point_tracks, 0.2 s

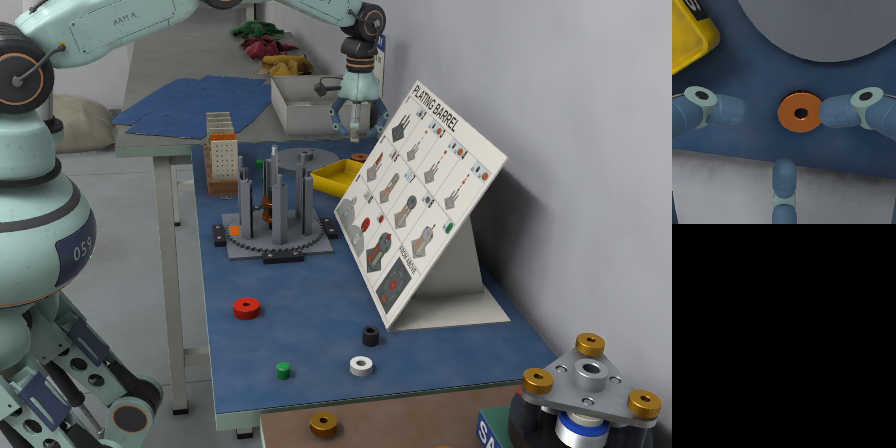R 46 -188 1574, -3 91 42, 12 -42 90, 51, tips 0 -33 134, 29 17 135, -29 17 134. Base. Camera 556, 3 -90 -43
0: (358.3, 82.8, 1.523)
1: (354.3, 142.1, 1.542)
2: (357.4, 132.2, 1.606)
3: (0.000, -0.033, 0.134)
4: (0.029, 0.017, 0.135)
5: (-0.029, 0.017, 0.134)
base: (0.000, 0.000, 0.000)

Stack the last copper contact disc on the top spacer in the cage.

0: (361.6, 93.0, 1.553)
1: (358.0, 151.1, 1.572)
2: (360.4, 140.7, 1.636)
3: (0.000, -0.034, 0.134)
